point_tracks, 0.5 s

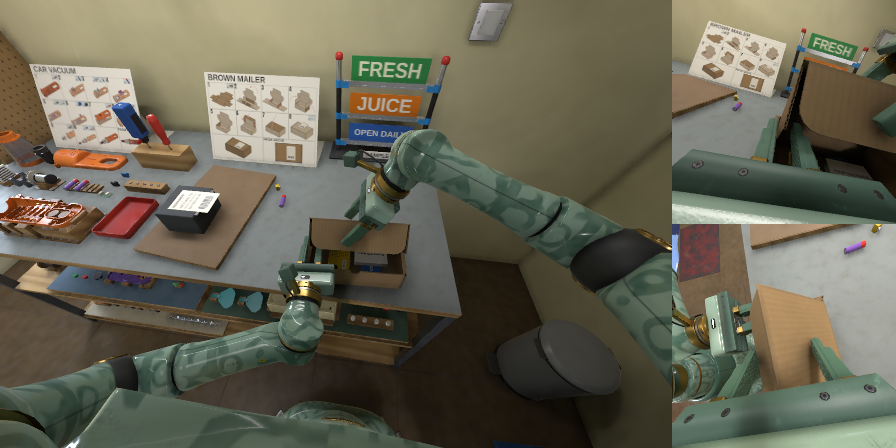R 29 6 514, -50 56 66, 11 -71 69, 73. L -54 44 555, 6 -73 68, 100 2 -6, 20. Base. Head 8 50. Camera 1336, 0 -64 -77
0: (383.1, 190.3, 0.435)
1: (346.6, 242.1, 0.482)
2: (349.8, 211.6, 0.546)
10: (304.8, 288.0, 0.474)
11: (320.7, 241.6, 0.553)
12: (303.9, 241.1, 0.556)
base: (0.000, 0.000, 0.000)
head: (0.140, 0.874)

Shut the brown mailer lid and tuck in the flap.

0: (383.2, 190.4, 0.436)
1: (347.0, 242.0, 0.484)
2: (350.1, 211.5, 0.547)
10: (303.2, 297.3, 0.460)
11: (319.7, 248.4, 0.540)
12: (302.5, 247.8, 0.542)
